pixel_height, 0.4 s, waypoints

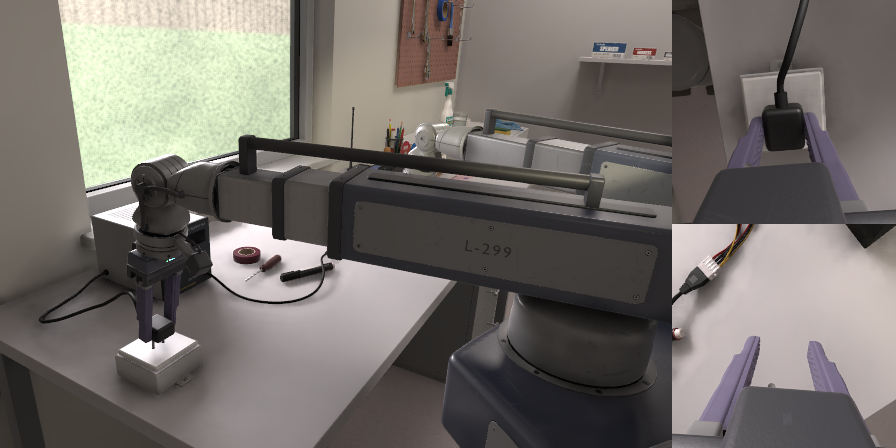R 157 402 1086, -21 94 27, 94 13 31, 44. L -256 413 651, -15 98 10, 50 -1 86, 35. Camera 494, 1 35 94, 100 -3 0

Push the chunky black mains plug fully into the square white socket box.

R396226092500500500500 L156326078496500494466
